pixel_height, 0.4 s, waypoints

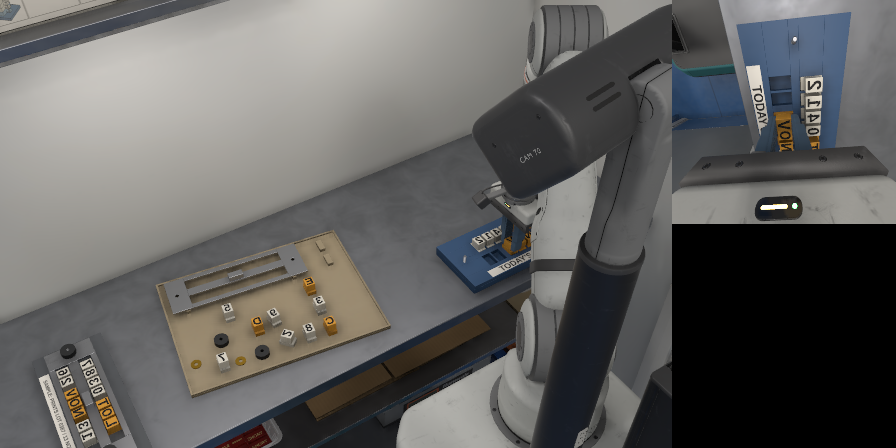R 309 1109 1121, 0 100 0, -50 0 87, 20. Base. Camera 1159, -3 68 73, 100 4 0

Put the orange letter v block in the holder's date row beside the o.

R510243041500500500480 B500500500
